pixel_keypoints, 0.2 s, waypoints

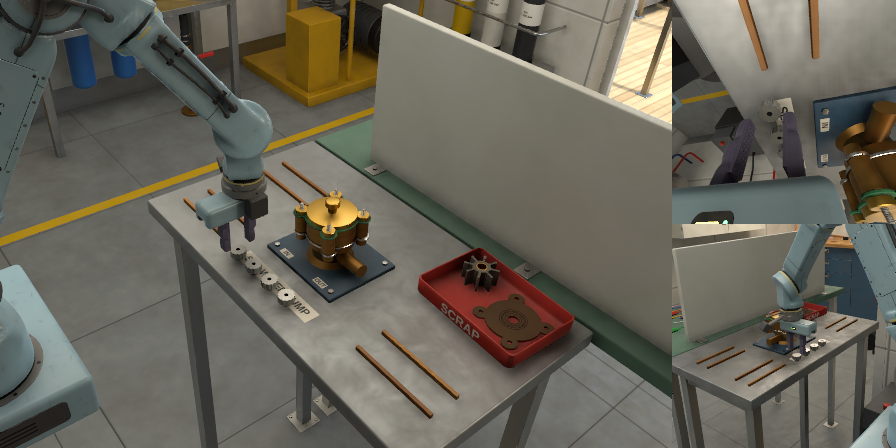R -146 17 1087, -4 80 60, 78 -35 52, 34. Base. Camera 717, 4 -80 -60

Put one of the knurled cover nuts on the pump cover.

R405441511396540512421523509 B500500500
